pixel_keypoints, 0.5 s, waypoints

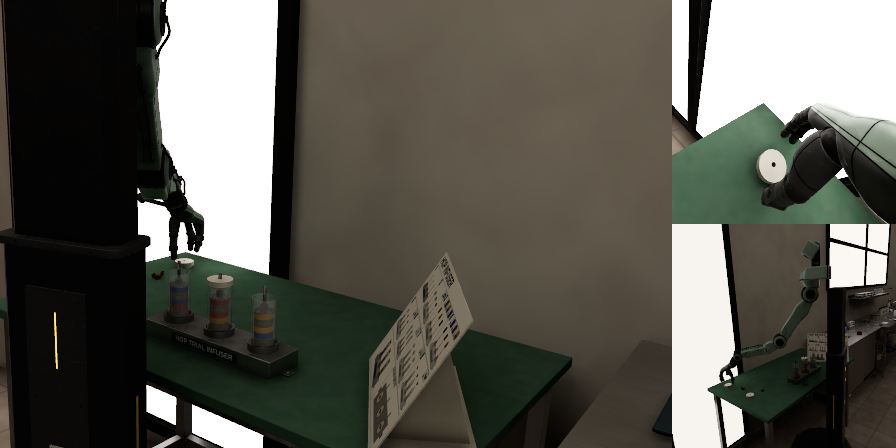R -473 81 2230, -5 97 22, 37 -19 91, 89, tips 19 2 149, 31 110 150, 8 110 150, -13 48 79. Base. Camera 660, 5 -97 -23

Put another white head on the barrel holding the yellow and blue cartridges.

R349483500340545502357534498t500502500i500499500m500499500r500500500
